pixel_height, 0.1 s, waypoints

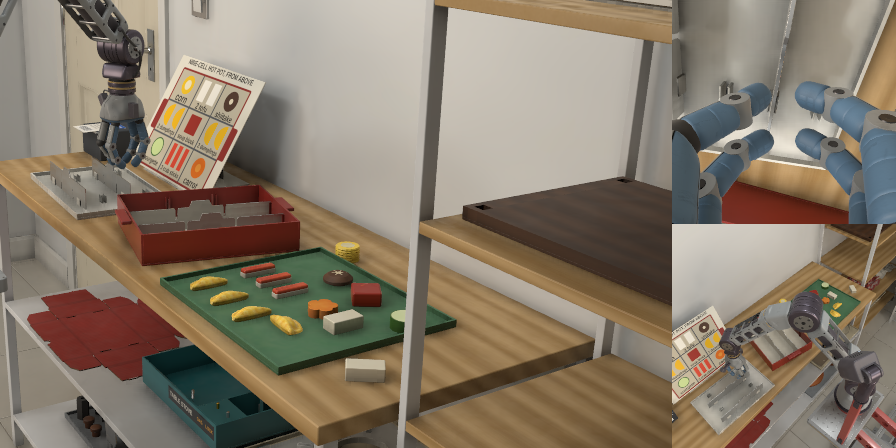R -449 567 2108, 0 100 0, 71 0 70, 15, tips 18 -15 146, 18 15 147, -18 16 147, -18 -16 147. Base. Camera 657, 1 31 95, 100 -4 0

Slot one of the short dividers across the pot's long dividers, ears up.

R111154089500521500501i500501499m500501499r500500499 B500500500
